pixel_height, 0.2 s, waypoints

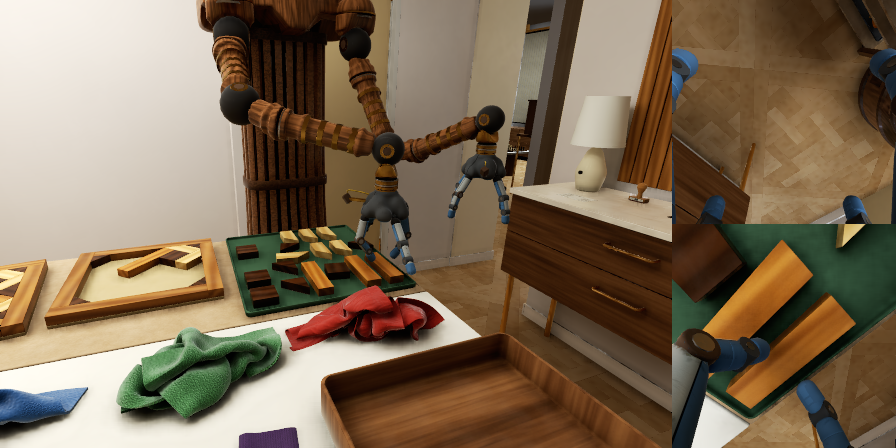R 131 410 961, 0 100 0, 94 0 35, 44, tips 0 -32 179, 143 0 160, 0 32 179, -146 0 158. L 465 349 1193, 0 100 0, -90 0 -43, 195, tips 0 110 179, 110 0 179, 0 -110 179, -110 0 179. Base. Camera 466, 0 32 95, 100 -1 0

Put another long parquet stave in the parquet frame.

R382253056500500500499t500500500i504500496m500499500r500500500 L477208117 B500500500
